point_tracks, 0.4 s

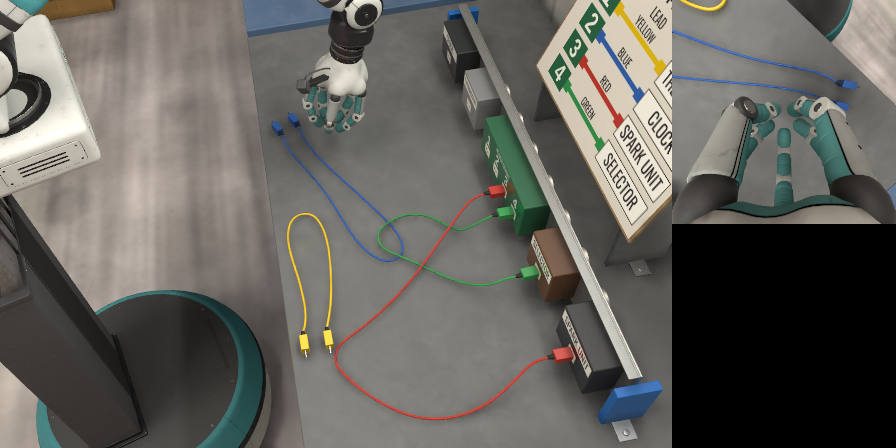R -11 -199 1317, -18 67 72, 14 -70 70, 24, tips 0 -19 147, 19 -6 147, 12 16 147, -12 17 146, -20 -6 147. Base. Camera 1016, -7 -60 -80
0: (341.4, 67.5, 1.231)
1: (327.7, 126.4, 1.302)
2: (331.1, 112.8, 1.332)
3: (0.000, -0.019, 0.147)
4: (0.019, -0.006, 0.147)
5: (0.012, 0.016, 0.147)
6: (-0.012, 0.017, 0.146)
7: (-0.020, -0.006, 0.147)
base: (0.000, 0.000, 0.000)

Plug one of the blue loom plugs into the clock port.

0: (334.0, 73.4, 1.235)
1: (314.2, 124.4, 1.319)
2: (323.7, 110.7, 1.345)
3: (0.000, -0.020, 0.147)
4: (0.019, -0.006, 0.146)
5: (0.011, 0.016, 0.147)
6: (-0.012, 0.017, 0.147)
